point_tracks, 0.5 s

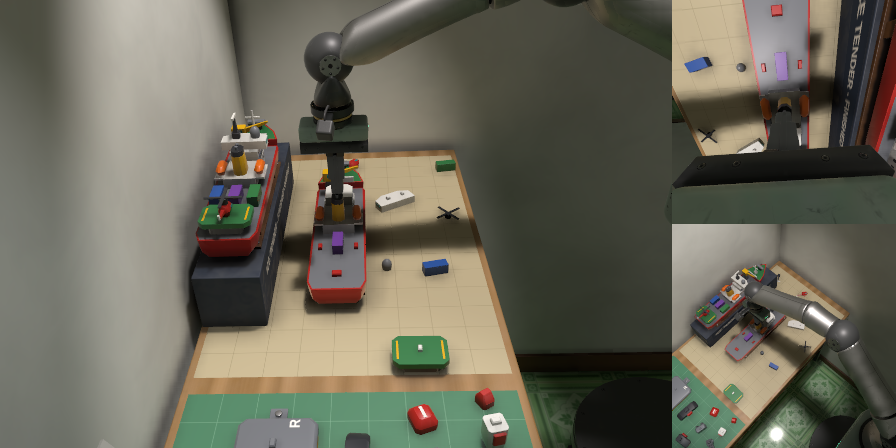R 2 -67 1028, 6 83 55, -100 3 6, 0. Camera 649, -6 -83 -55
0: (332.2, 120.0, 0.962)
1: (342.0, 184.0, 1.028)
2: (330.5, 184.4, 1.029)

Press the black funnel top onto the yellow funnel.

0: (332.6, 123.9, 0.966)
1: (342.0, 187.5, 1.032)
2: (330.6, 187.8, 1.033)
